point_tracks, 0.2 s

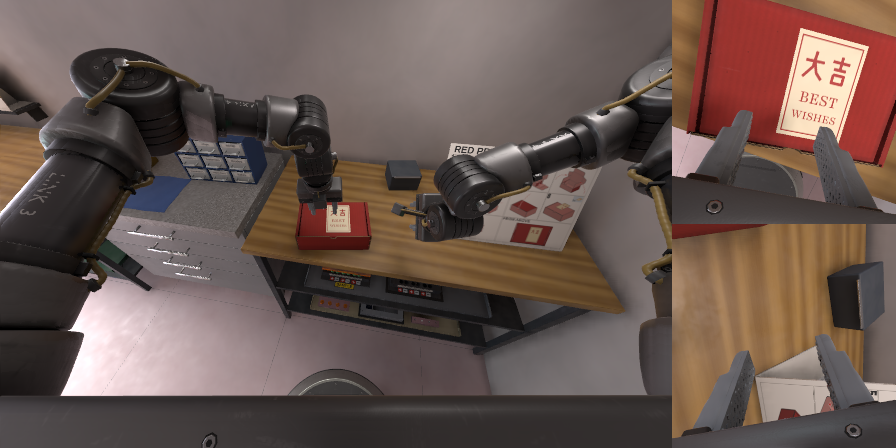R 219 -23 627, 0 -7 100, 0 -100 -7, 50. L -35 -41 651, 5 46 89, 100 -4 -4, 51. Base. Head 0 50. Camera 623, 0 -64 -77
0: (432.1, 216.7, 0.507)
1: (413.2, 227.4, 0.629)
2: (413.7, 202.3, 0.624)
10: (318.1, 183.4, 0.545)
11: (335.2, 208.4, 0.650)
12: (311.0, 209.4, 0.653)
base: (0.000, 0.000, 0.000)
head: (-0.001, 0.872)

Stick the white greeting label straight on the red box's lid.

0: (431.9, 216.6, 0.507)
1: (413.1, 227.3, 0.630)
2: (413.6, 202.2, 0.625)
10: (296.4, 177.4, 0.535)
11: (318.1, 204.1, 0.640)
12: (291.9, 205.2, 0.643)
